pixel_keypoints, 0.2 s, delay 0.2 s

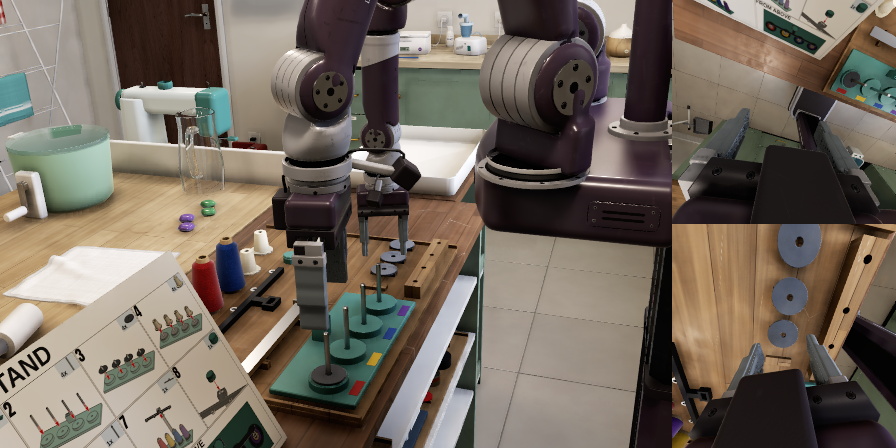R 92 45 1424, 5 93 38, 100 -4 -4, 62. L -12 74 793, 5 92 38, 19 -39 90, 94. Base. Camera 650, -4 -93 -38

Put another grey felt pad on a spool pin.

R545450502 L482444500 B500500500
